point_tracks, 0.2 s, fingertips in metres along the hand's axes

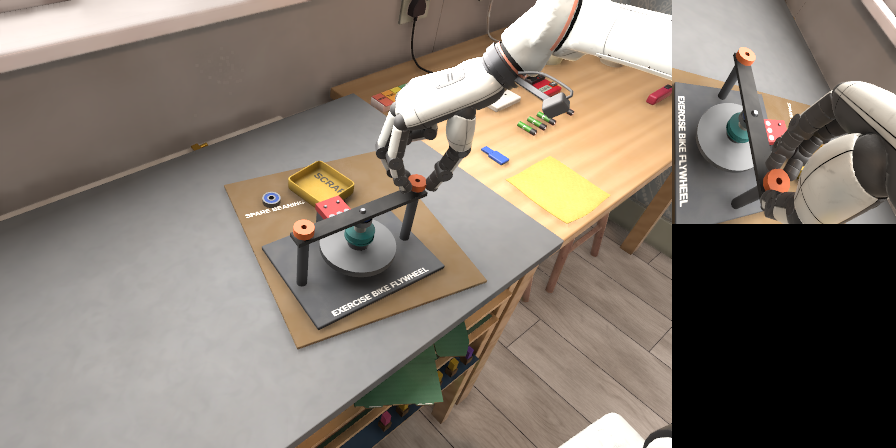R 125 -71 788, -8 70 71, -99 -11 0, 20, tips 22 42 177, 34 83 177, 9 84 177, -15 61 80, -31 59 72. Base. Camera 641, 7 -71 -70
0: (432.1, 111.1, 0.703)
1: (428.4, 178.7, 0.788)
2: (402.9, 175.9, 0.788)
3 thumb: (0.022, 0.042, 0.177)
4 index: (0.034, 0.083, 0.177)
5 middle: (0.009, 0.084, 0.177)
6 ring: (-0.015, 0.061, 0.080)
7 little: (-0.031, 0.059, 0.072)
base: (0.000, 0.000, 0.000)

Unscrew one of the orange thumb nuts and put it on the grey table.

0: (432.1, 111.5, 0.703)
1: (423.3, 177.2, 0.790)
2: (408.4, 179.1, 0.784)
3 thumb: (0.024, 0.058, 0.172)
4 index: (0.032, 0.076, 0.175)
5 middle: (0.009, 0.077, 0.175)
6 ring: (-0.014, 0.060, 0.079)
7 little: (-0.030, 0.059, 0.072)
